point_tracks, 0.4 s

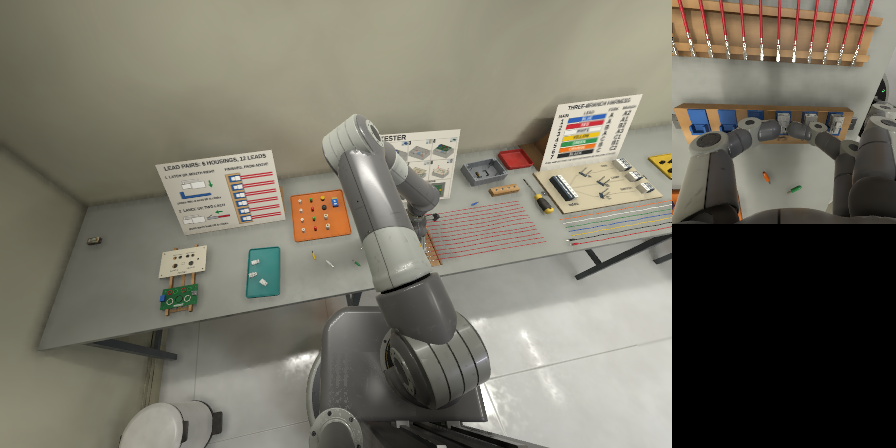R 272 73 1073, 1 58 81, 19 80 -57, 7, tips 0 -16 158, 30 116 165, 0 14 160, -30 123 159. Base. Camera 988, 0 -53 -85
0: (410.1, 223.8, 0.975)
1: (402.5, 238.5, 1.080)
2: (404.7, 244.2, 1.065)
3: (0.000, -0.016, 0.158)
4: (0.030, 0.116, 0.165)
5: (0.000, 0.014, 0.160)
6: (-0.030, 0.123, 0.159)
base: (0.000, 0.000, 0.000)

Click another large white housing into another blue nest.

0: (408.4, 220.7, 0.950)
1: (400.6, 236.0, 1.055)
2: (403.3, 241.8, 1.040)
4: (0.030, 0.122, 0.159)
6: (-0.030, 0.124, 0.157)
